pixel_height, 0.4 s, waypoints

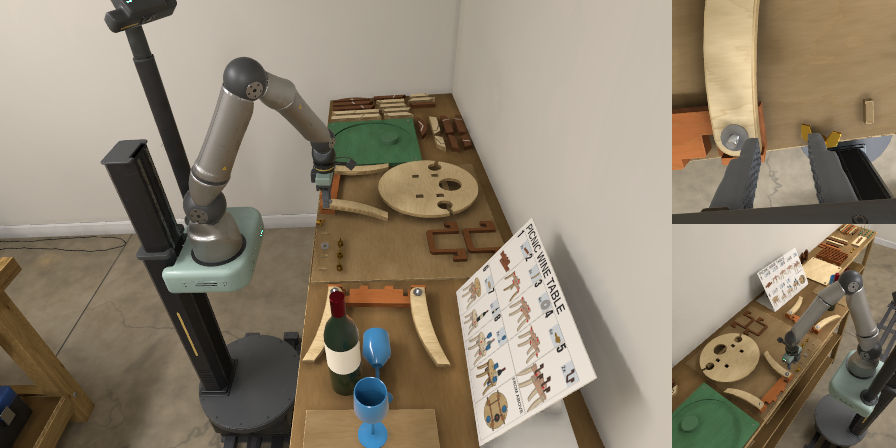R -96 843 1198, -3 100 1, -10 0 -100, 36. Base. Camera 929, -5 62 78, 100 8 0

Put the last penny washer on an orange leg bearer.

R324217067499583499500 B500500500
